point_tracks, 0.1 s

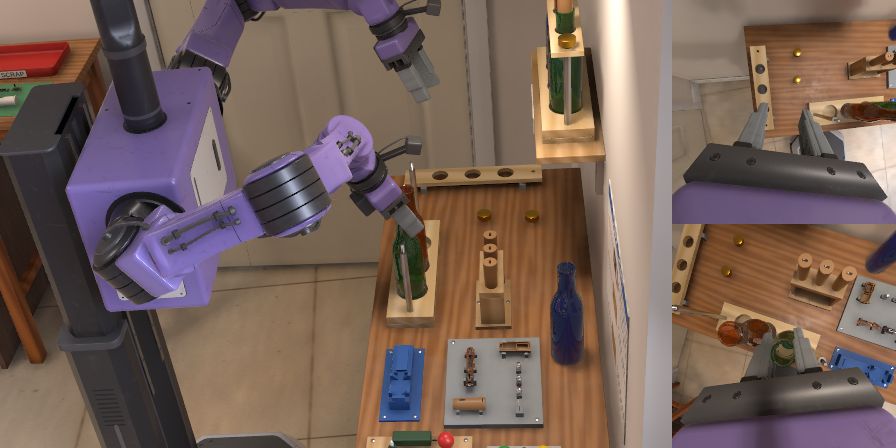R 121 -4 1851, 53 56 63, 37 52 -77, 28. L 164 -249 2034, 51 77 38, -37 59 -72, 44. Base. Camera 1288, -13 -79 -60
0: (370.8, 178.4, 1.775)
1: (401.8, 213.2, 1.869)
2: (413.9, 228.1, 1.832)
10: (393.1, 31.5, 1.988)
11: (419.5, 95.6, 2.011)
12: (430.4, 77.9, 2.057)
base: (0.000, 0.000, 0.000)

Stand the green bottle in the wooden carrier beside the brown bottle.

0: (371.3, 179.5, 1.775)
1: (400.3, 212.0, 1.876)
2: (416.4, 231.9, 1.827)
10: (393.4, 31.5, 1.988)
11: (419.8, 95.7, 2.011)
12: (430.6, 77.9, 2.057)
